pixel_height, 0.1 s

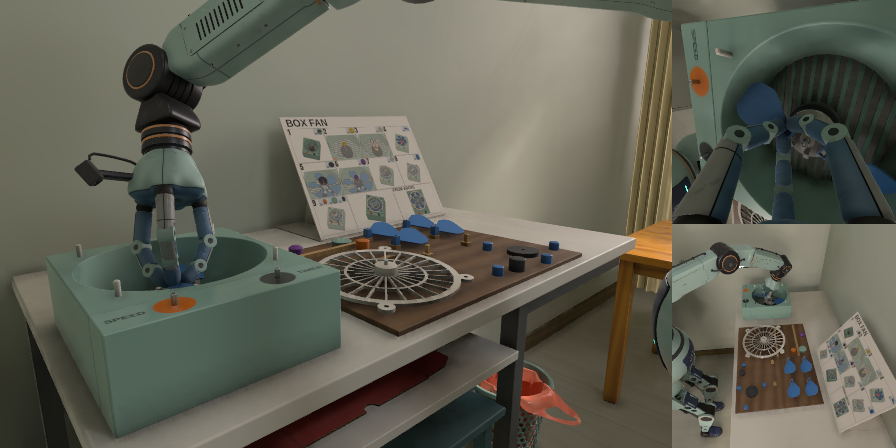R -194 175 516, 11 90 -43, -19 44 88, 6, tips 0 -7 146, 11 6 146, -12 6 146. Base. Camera 255, 0 22 98, 100 2 0

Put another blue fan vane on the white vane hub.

R173276079500501500494t500510494i479494488m522492486 B500500500
